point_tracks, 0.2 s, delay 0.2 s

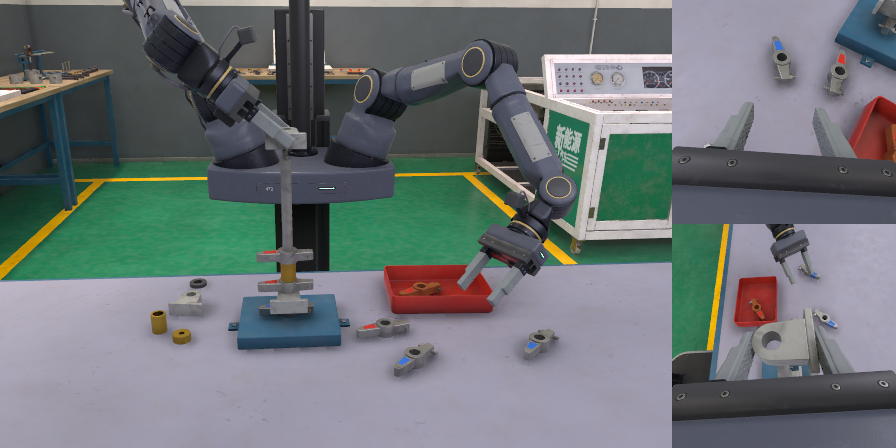R -83 -146 979, 76 59 28, 8 33 -94, 60. L 250 114 1038, -66 74 -17, -53 -29 80, 62. Base. Camera 548, 0 -94 -33
0: (225.5, 86.9, 0.946)
1: (284.6, 129.8, 1.017)
2: (284.8, 139.3, 0.941)
10: (520.0, 237.7, 1.058)
11: (461.9, 280.0, 1.071)
12: (496.1, 297.9, 1.005)
base: (0.000, 0.000, 0.000)

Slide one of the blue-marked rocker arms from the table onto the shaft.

0: (225.3, 86.6, 0.946)
1: (284.5, 130.1, 1.012)
2: (284.7, 138.4, 0.946)
10: (564.7, 252.4, 1.063)
11: (511.2, 298.7, 1.060)
12: (554.0, 315.3, 1.002)
